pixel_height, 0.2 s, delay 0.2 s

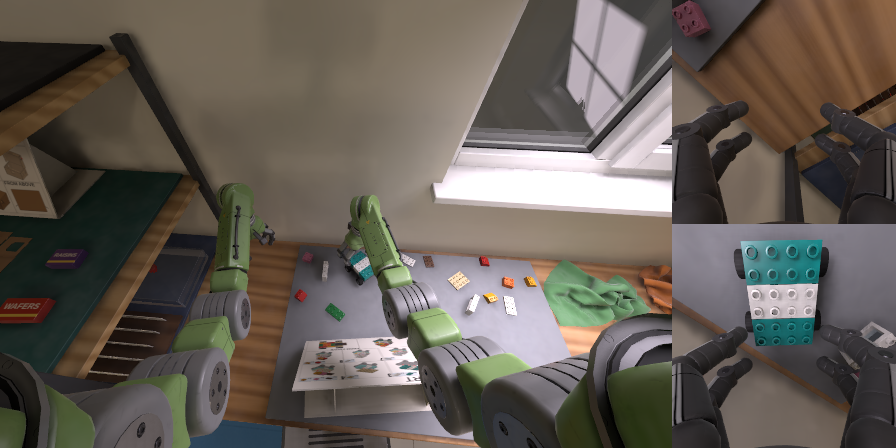R 70 796 484, -5 100 3, -80 -3 -60, 70, tips 19 -43 145, 18 43 145, -18 43 145, -18 -43 145. L -274 742 477, -3 100 3, -71 0 -71, 70, tips 19 43 145, 18 -43 145, -18 -42 145, -18 42 145. Base. Camera 875, 0 79 61, 100 0 0

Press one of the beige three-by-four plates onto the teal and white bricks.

R370249120500460498499t500500500i500500500m500500500r500500500 L256246133500500500501t500500500i500500500m500501500r500500500 B500500500
